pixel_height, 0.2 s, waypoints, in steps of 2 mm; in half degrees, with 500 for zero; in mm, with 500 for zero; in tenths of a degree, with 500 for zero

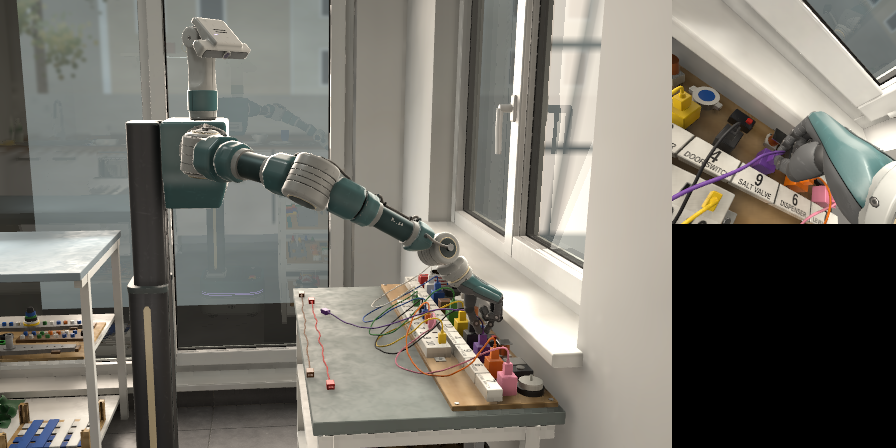R 336 542 1486, 5 100 0, 99 -5 11, 0, tips 15 38 124, 16 55 125, 6 44 73, -10 40 65, -21 39 59. Base. Camera 1434, 0 20 98, 100 -1 0

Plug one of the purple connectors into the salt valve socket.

R482329443t500498500i500503500m500500501r500500501l500500501
